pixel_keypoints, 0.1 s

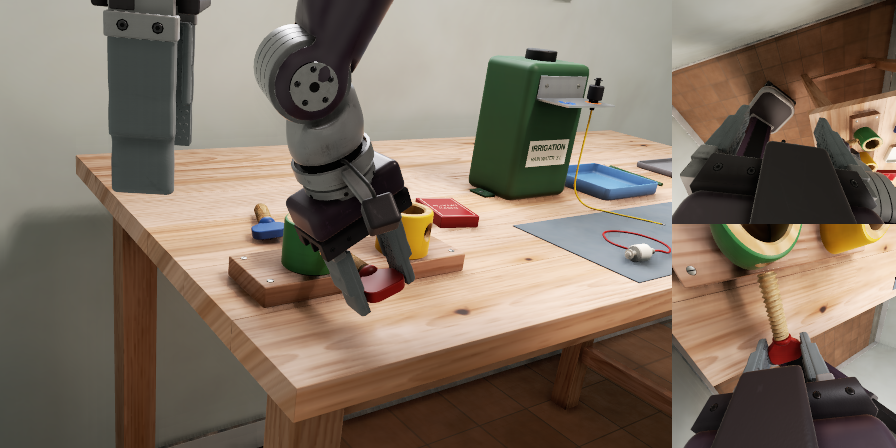R 41 57 646, 30 78 55, 79 -53 31, 44. L -99 -45 376, -10 94 33, -12 -34 93, 94. Camera 1172, 10 -94 -33

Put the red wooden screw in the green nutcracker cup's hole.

R499431514514604515557559510 L325091501334348501308418501
